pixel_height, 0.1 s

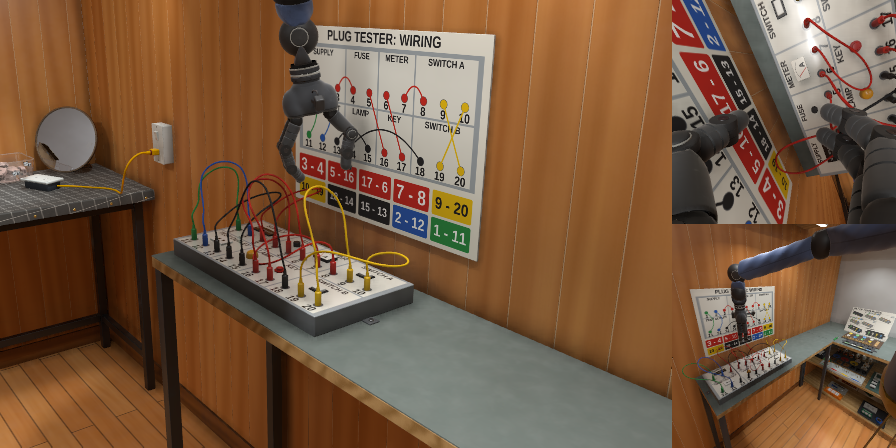R -26 320 1418, 17 98 4, -96 18 -23, 79, tips 0 -52 177, 15 50 178, -15 50 178. Base. Camera 546, 0 30 95, 100 -1 0

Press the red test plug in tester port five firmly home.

R321181191499500506499t500500500 B500500500
